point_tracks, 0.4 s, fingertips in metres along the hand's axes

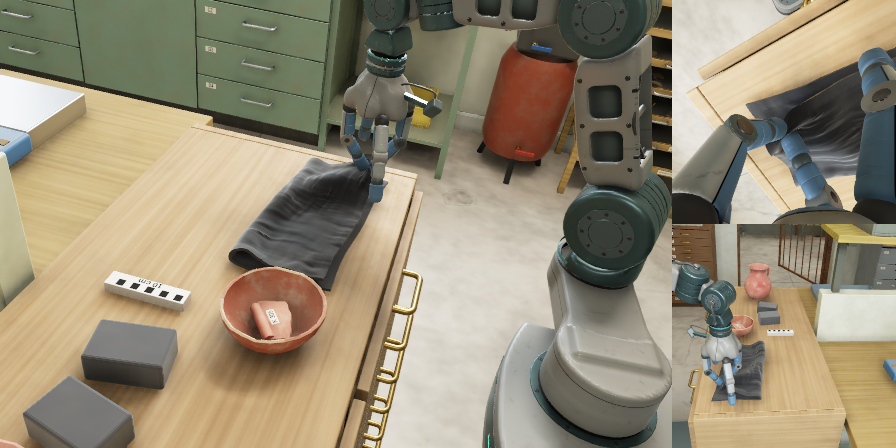R 56 -105 1029, -11 80 59, -99 -5 -11, 1, tips 0 -10 159, 97 0 156, 0 10 159, -97 0 156. Camera 578, 11 -80 -59
0: (379.8, 92.9, 0.958)
1: (375.0, 160.0, 1.030)
2: (362.8, 159.2, 1.028)
3 thumb: (0.000, -0.010, 0.159)
4 index: (0.097, 0.000, 0.156)
5 middle: (0.000, 0.010, 0.159)
6 ring: (-0.097, 0.000, 0.156)

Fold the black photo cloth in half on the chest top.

0: (380.6, 106.8, 0.976)
1: (375.7, 171.9, 1.048)
2: (364.0, 171.1, 1.046)
3 thumb: (0.000, 0.020, 0.138)
5 middle: (0.000, -0.031, 0.126)
